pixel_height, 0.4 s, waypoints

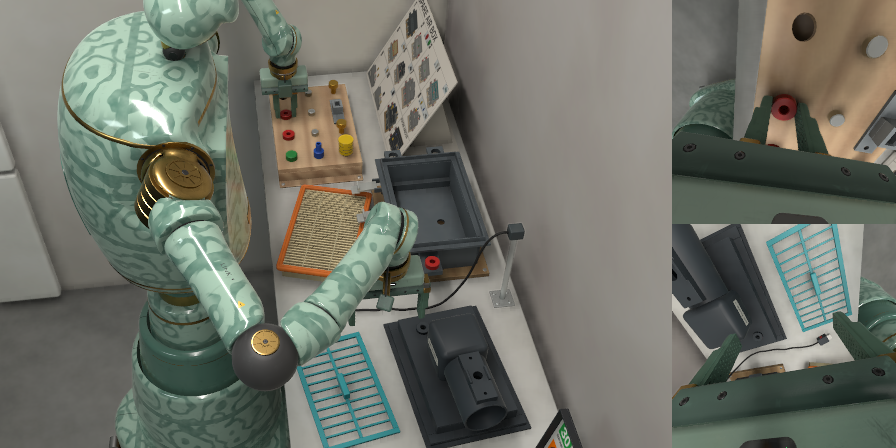R 78 1177 928, 1 100 0, -99 1 -13, 110. L -134 1340 1690, 0 100 0, 99 0 13, 29. Base. Camera 1397, -1 72 70, 100 1 0

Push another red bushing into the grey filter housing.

L285110061500500500472
